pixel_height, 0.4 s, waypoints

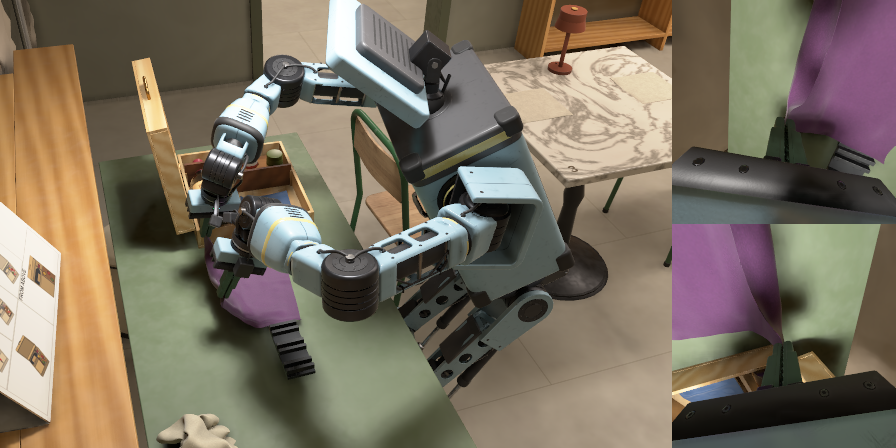R -265 1087 1328, -26 95 15, -91 -19 -37, 2. L -199 1088 1130, -39 91 -12, 87 41 27, 2. Base. Camera 1192, 2 62 78, 100 -3 0

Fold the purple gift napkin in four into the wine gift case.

R210228107499500500498 L226290103500502501503 B500500500
